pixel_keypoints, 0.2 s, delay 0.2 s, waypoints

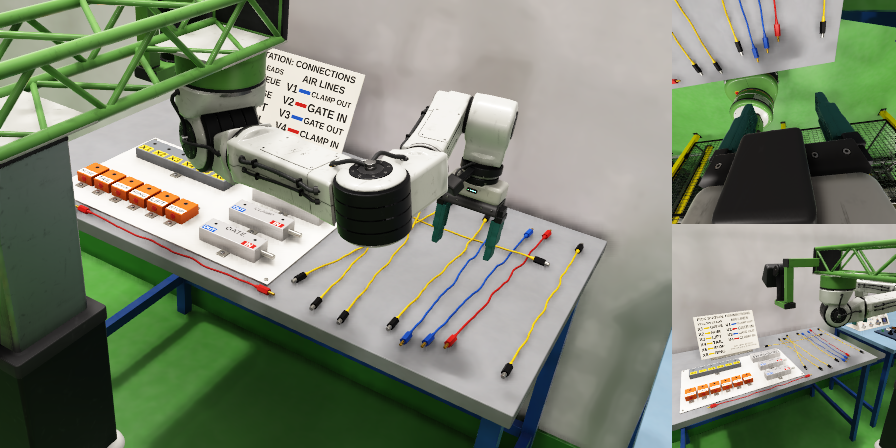R 221 32 1295, -14 89 44, 87 32 -38, 84. Base. Camera 1813, 8 -85 -53

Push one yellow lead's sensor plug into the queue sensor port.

R607440605576526562600538580 B500500500
